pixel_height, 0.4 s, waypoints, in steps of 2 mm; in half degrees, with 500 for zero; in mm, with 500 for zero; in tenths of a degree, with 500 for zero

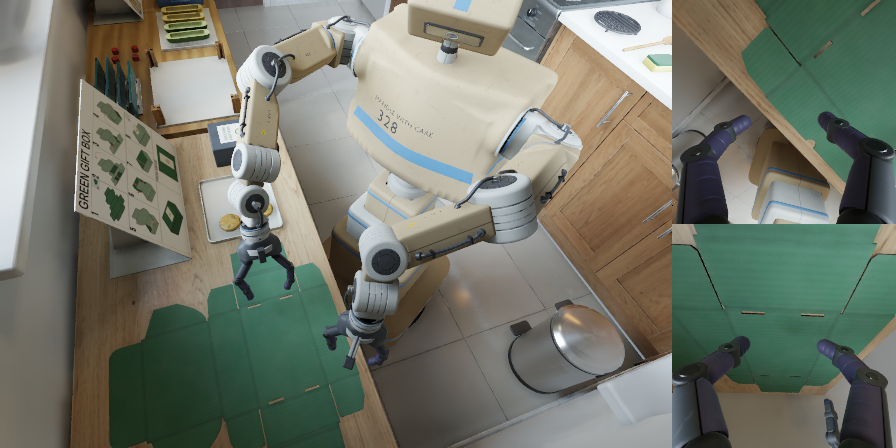R -97 798 362, 15 90 -42, 95 0 32, 69, tips 0 -43 146, 0 43 147. L 91 775 217, -4 99 -13, -94 0 34, 69, tips 0 44 146, 0 -42 147. Base. Camera 1608, 6 82 57, 100 -7 0

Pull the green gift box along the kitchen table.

R269296383500500500501t500499501i500501500 L352352416500500500501t500501500i500500500 B500500500
